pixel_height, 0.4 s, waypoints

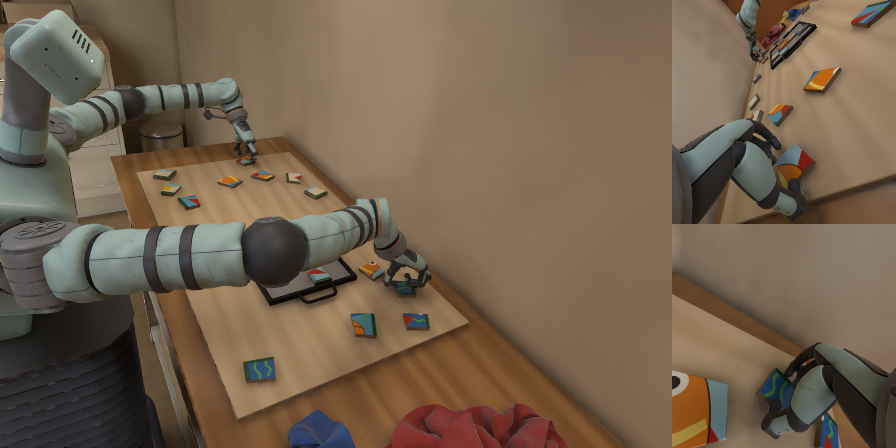R 207 607 716, 0 100 0, 100 0 5, 21, tips 13 15 91, 14 61 91, 6 36 61. L -224 600 1266, 0 100 0, -75 0 66, 29, tips 13 -11 91, 13 -68 92, 5 -37 63. Base. Camera 627, 5 54 84, 100 -10 0

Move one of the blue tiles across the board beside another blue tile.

R404286022500500500491t501505499i501493499m500500495 L245158026500500500501t500500500i500500500m500500500 B500500500
